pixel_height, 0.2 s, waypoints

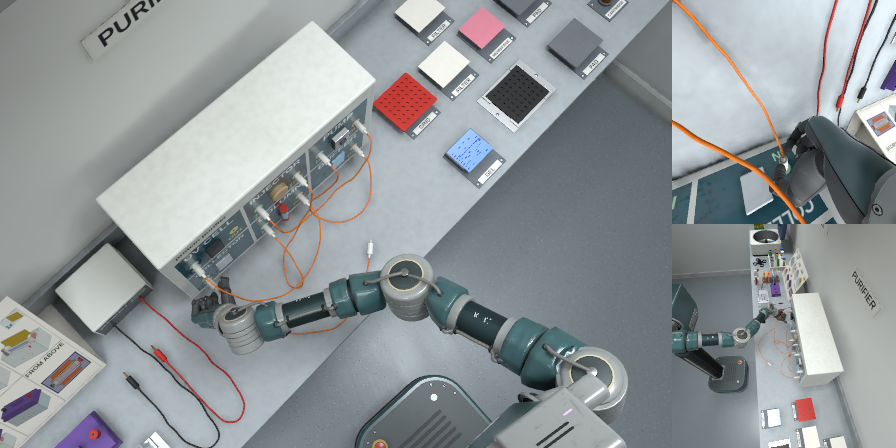R -250 1415 266, -25 44 86, -46 72 -51, 11, tips 19 28 107, 18 64 108, 6 44 66, -10 42 58, -22 41 53. Base. Camera 1483, 1 96 28, 100 -1 0

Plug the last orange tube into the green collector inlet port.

R219289070514484512499t499501499i500501500m500500506r500500503l501499503
